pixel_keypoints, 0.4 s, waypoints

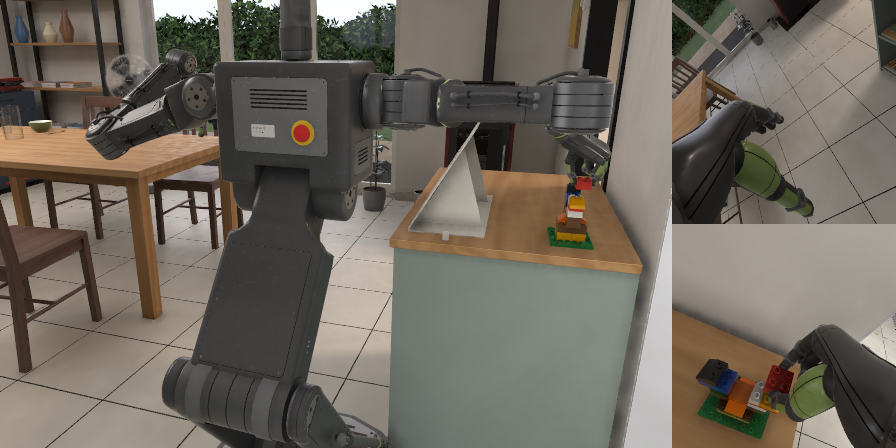R 570 -101 1251, 11 79 60, 95 10 -29, 15, tips 14 25 124, 15 66 125, 7 45 63, -10 42 56, -22 42 51. L -368 -279 1625, 0 95 31, -35 29 -89, 96, tips 15 12 123, 21 -106 124, 4 -106 125, -13 -107 122, -28 -104 102. Base. Camera 1265, 0 -95 -31

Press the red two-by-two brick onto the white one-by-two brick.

R749368515736436512745437516t502521494i503480493m500500501r500500500l501499501 L373297500366363500387355500 B500500500
